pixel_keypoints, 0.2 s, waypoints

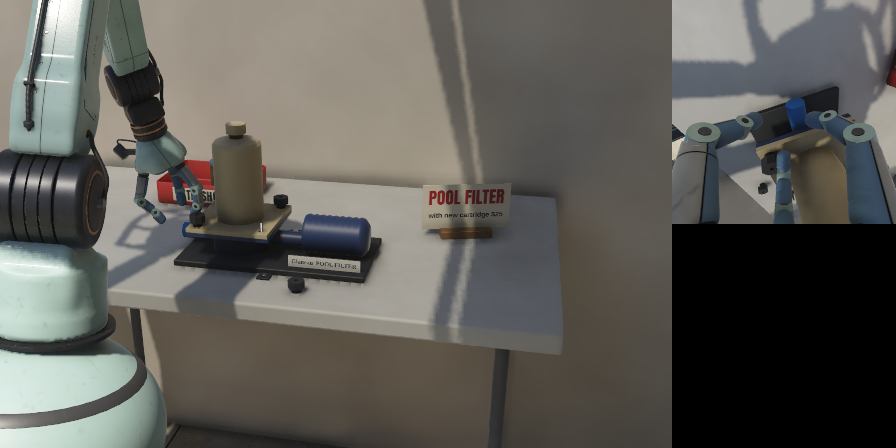R -288 -29 1503, 22 85 49, 82 -43 38, 56, tips 0 -36 146, 31 18 147, -30 17 146. Base. Camera 1389, -1 -93 -38

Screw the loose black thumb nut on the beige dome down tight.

R332393496333494496372466497t500499500i500500500m499500500 B500500500
